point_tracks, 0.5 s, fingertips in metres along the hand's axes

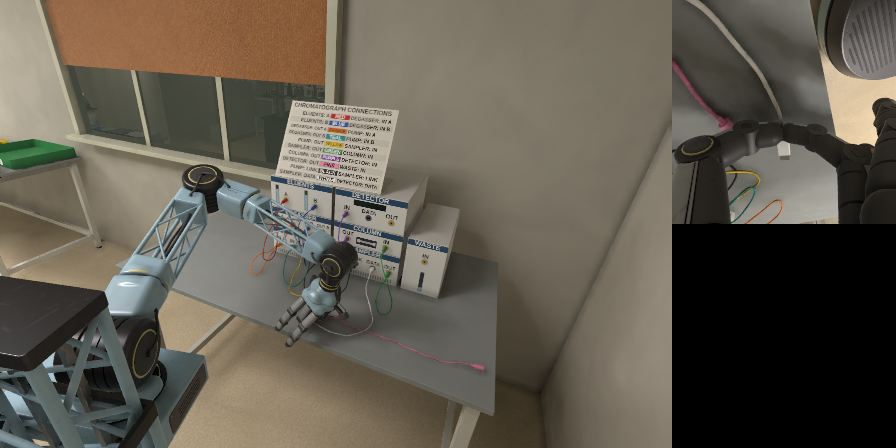R -75 310 1061, -30 76 57, -74 19 -64, 0, tips 0 -14 157, 30 105 172, 0 7 161, -30 105 172. Base. Camera 774, 4 -89 -45
0: (321.8, 296.2, 0.992)
1: (313.8, 319.2, 1.067)
2: (308.8, 321.5, 1.054)
3 thumb: (0.000, -0.014, 0.157)
4 index: (0.030, 0.105, 0.172)
5 middle: (0.000, 0.007, 0.161)
6 ring: (-0.030, 0.105, 0.172)
base: (0.000, 0.000, 0.000)

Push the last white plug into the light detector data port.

0: (322.0, 287.7, 0.978)
1: (313.9, 311.5, 1.053)
2: (308.8, 313.8, 1.040)
3 thumb: (0.000, -0.011, 0.156)
4 index: (0.030, 0.109, 0.169)
5 middle: (0.000, 0.000, 0.157)
6 ring: (-0.030, 0.108, 0.169)
